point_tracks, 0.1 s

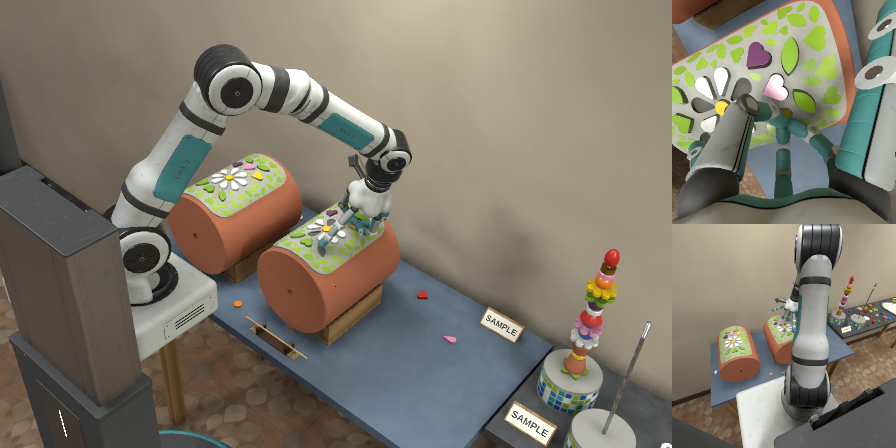R 48 4 1746, -27 62 74, 85 52 -12, 0, tips 0 -6 133, 113 -37 129, 7 9 132, -5 5 133, -112 -37 130. Base. Camera 1298, 4 -79 -61
0: (371.7, 191.0, 1.657)
1: (352.1, 222.3, 1.747)
2: (359.6, 226.9, 1.745)
3: (0.000, -0.006, 0.133)
4: (0.113, -0.037, 0.129)
5: (0.007, 0.009, 0.132)
6: (-0.005, 0.005, 0.133)
7: (-0.112, -0.037, 0.130)
base: (0.000, 0.000, 0.000)

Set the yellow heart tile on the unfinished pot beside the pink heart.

0: (370.8, 192.1, 1.660)
1: (351.1, 223.3, 1.750)
2: (358.4, 227.8, 1.748)
3: (0.000, 0.005, 0.122)
4: (0.108, -0.035, 0.134)
5: (0.000, -0.001, 0.123)
6: (0.002, -0.002, 0.123)
7: (-0.108, -0.035, 0.132)
